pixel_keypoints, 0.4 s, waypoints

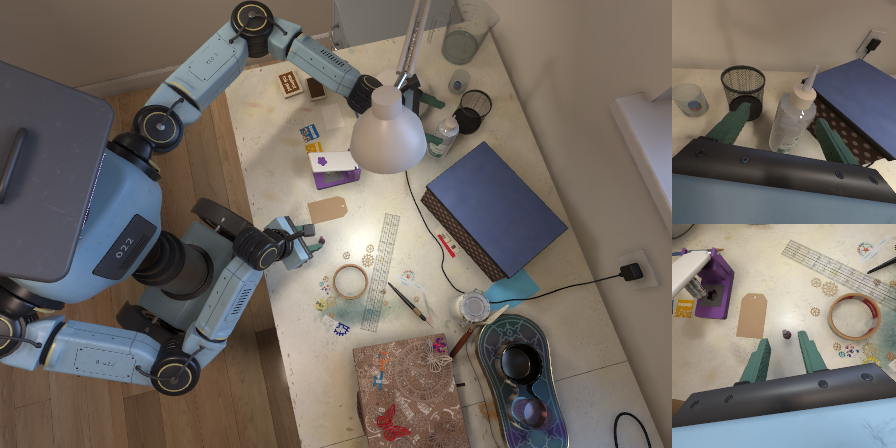R -59 35 1042, 48 -6 87, 52 82 -23, 39. L 256 -254 1084, 90 22 38, -12 95 -27, 91. Camera 1099, 0 -27 -96

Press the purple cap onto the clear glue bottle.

R447527502470504501482535501 L561323500600375500603317500
